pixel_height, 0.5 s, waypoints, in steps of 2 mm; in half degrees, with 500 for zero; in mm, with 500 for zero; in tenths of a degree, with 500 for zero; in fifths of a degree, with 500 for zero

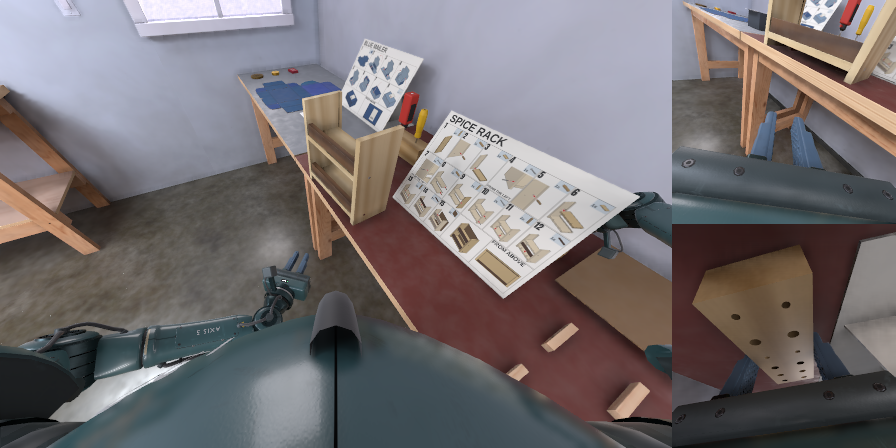R 583 510 423, -28 85 44, -85 0 -53, 60. L -102 551 356, 24 19 95, 97 0 -25, 20. Base. Head 0 49. Camera 1309, 0 75 66, 100 0 0

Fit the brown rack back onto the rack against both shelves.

R532230399500500500516 L300256379 B500500500 E500500
